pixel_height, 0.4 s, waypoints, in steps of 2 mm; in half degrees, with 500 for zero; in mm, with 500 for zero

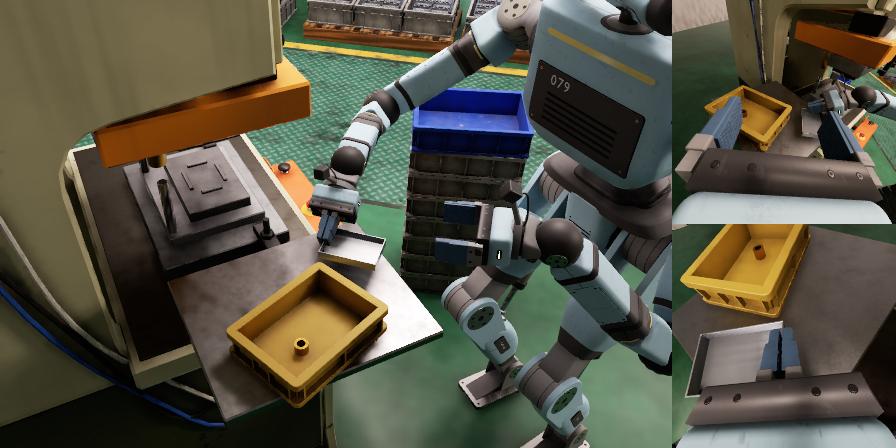R -26 863 979, -28 46 -84, -95 0 32, 2. L 179 685 792, -96 7 26, 26 6 96, 94. Camera 1940, 0 65 76, 100 0 0

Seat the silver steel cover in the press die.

R303200532482511482498 L446229627
